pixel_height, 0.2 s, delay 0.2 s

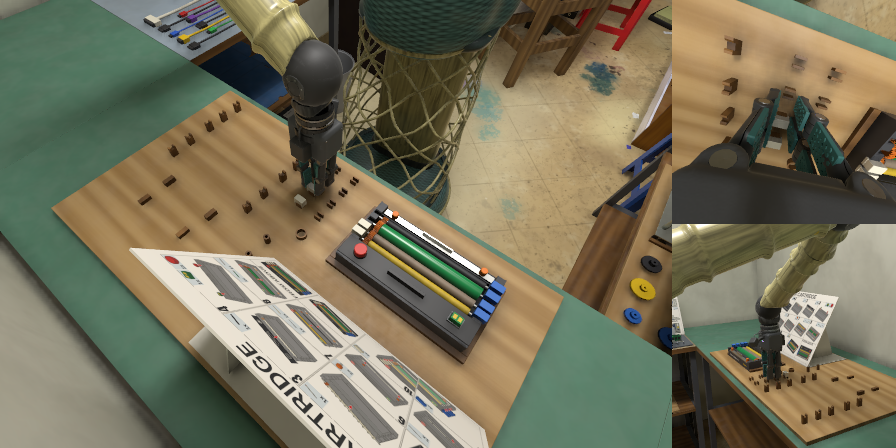R -29 539 438, 0 100 -1, 78 -1 -63, 21. Camera 585, 1 85 52, 100 -1 0

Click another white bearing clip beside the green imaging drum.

R317175053500500500479
